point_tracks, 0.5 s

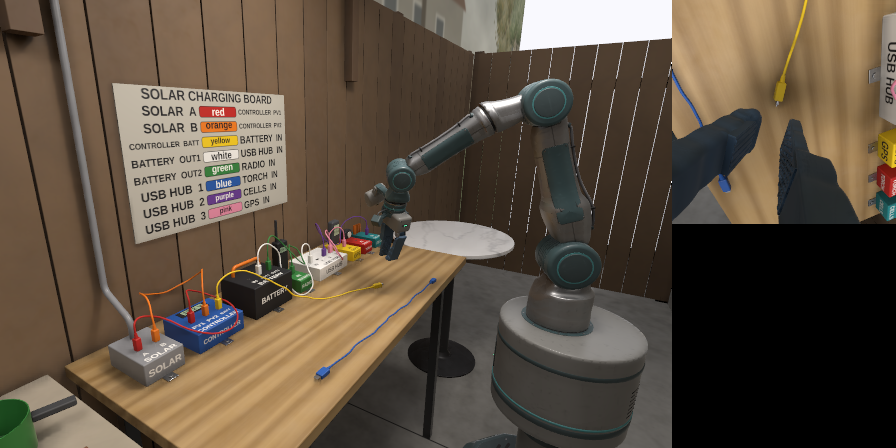R 150 85 1156, -10 87 48, -44 -47 76, 22. Base. Camera 513, 0 -96 -27
0: (391.5, 216.2, 1.098)
1: (388.6, 255.0, 1.140)
2: (381.2, 247.6, 1.172)
base: (0.000, 0.000, 0.000)

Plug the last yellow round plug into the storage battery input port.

0: (386.5, 226.6, 1.113)
1: (383.8, 264.5, 1.155)
2: (376.4, 257.1, 1.187)
